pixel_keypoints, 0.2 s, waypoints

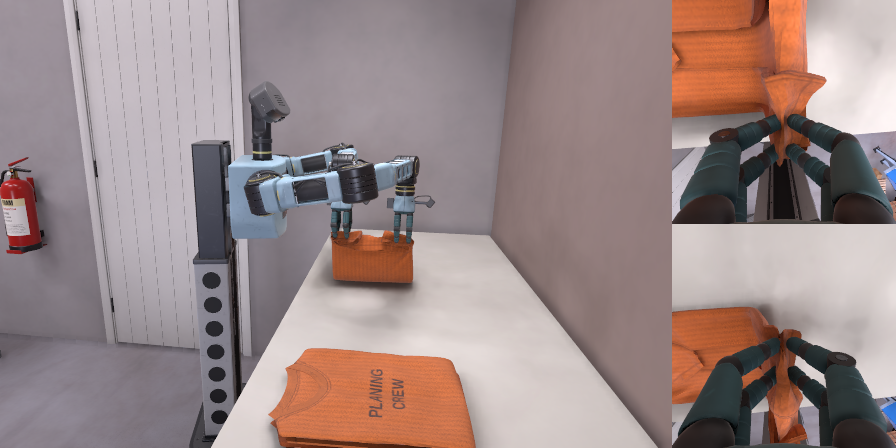R 208 43 1327, -2 99 16, -18 16 -97, 2, tips 18 -8 130, 19 10 131, -19 10 131, -19 -9 131. L 18 32 1363, -2 99 16, -18 16 -97, 2, tips 19 11 128, 19 -7 127, -19 -9 128, -19 10 128. Base. Camera 544, 1 -97 -24

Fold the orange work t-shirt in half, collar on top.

R567462503565518499565519506t500528482i500459468m500459468r500540466 L505458502504513505505513499t500478487i500532477m500533476r500466476 B514548522
